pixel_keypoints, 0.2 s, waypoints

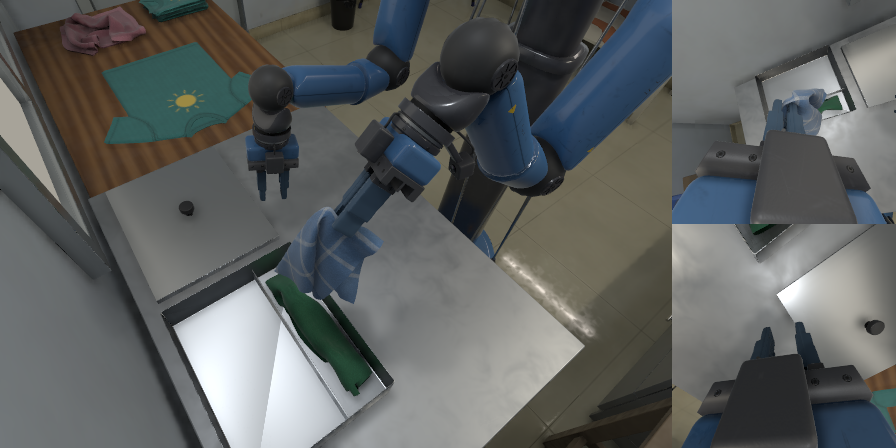R -131 -67 815, -10 72 68, -97 10 -24, 32. L 11 -4 473, -59 73 34, -17 -53 83, 8. Base. Camera 729, 2 -58 -81

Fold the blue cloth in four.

R452382489464450498440458493 L604358539535468523542483542 B500500500
